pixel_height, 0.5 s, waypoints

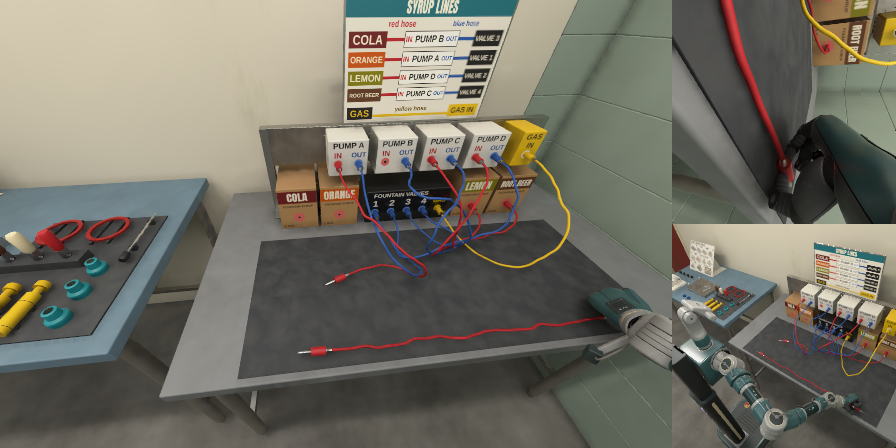R 672 564 301, 70 70 11, -11 -5 99, 6, tips 17 30 106, 18 60 108, 6 44 74, -10 40 66, -22 39 59. Base. Head -6 41. Camera 567, 0 66 75, 100 0 0

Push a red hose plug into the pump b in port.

R621310033500500500494t504525486i506476483m500500495r500500495l501501496 B500500500 E500500
